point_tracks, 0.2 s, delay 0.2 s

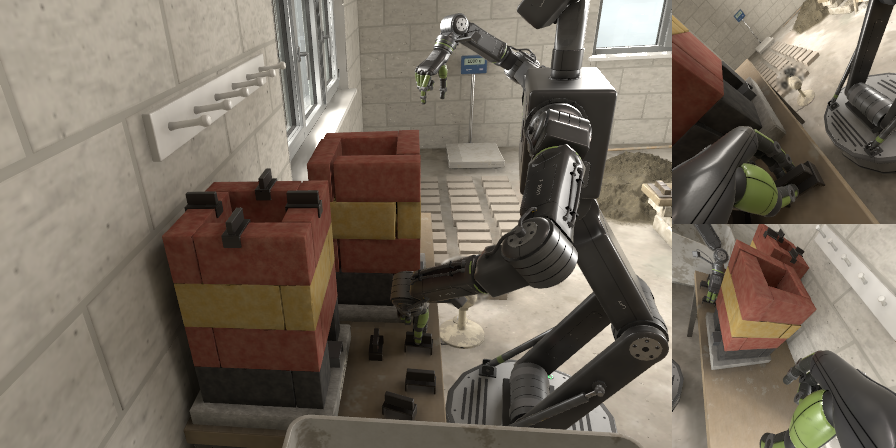R 299 -389 1539, 7 89 44, -79 32 -52, 44, tips 15 6 125, 15 87 125, 6 44 74, -10 40 66, -21 39 59. L 195 262 1182, 6 89 44, -24 44 -86, 9, tips 15 -34 125, 24 -59 126, 6 -59 126, -10 -40 66, -22 -39 59. Base. Camera 813, -7 -89 -44
0: (432.7, 55.8, 1.486)
1: (439.2, 94.5, 1.556)
2: (424.7, 98.4, 1.523)
3: (0.015, 0.006, 0.125)
4: (0.015, 0.087, 0.125)
5: (0.006, 0.044, 0.074)
6: (-0.010, 0.040, 0.066)
7: (-0.021, 0.039, 0.059)
10: (418.6, 291.7, 1.129)
11: (417.1, 338.1, 1.169)
12: (418.3, 330.1, 1.195)
13: (0.015, -0.034, 0.125)
14: (0.024, -0.059, 0.126)
15: (0.006, -0.059, 0.126)
16: (-0.010, -0.040, 0.066)
17: (-0.022, -0.039, 0.059)
base: (0.000, 0.000, 0.000)

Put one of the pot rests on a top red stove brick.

0: (432.7, 55.8, 1.486)
1: (439.2, 94.5, 1.556)
2: (424.6, 98.4, 1.522)
5: (0.006, 0.044, 0.075)
6: (-0.010, 0.040, 0.065)
10: (418.2, 288.8, 1.124)
11: (416.9, 334.1, 1.169)
12: (417.7, 328.8, 1.186)
13: (0.017, -0.051, 0.119)
14: (0.023, -0.053, 0.123)
15: (0.006, -0.055, 0.123)
16: (-0.010, -0.040, 0.062)
17: (-0.021, -0.040, 0.056)
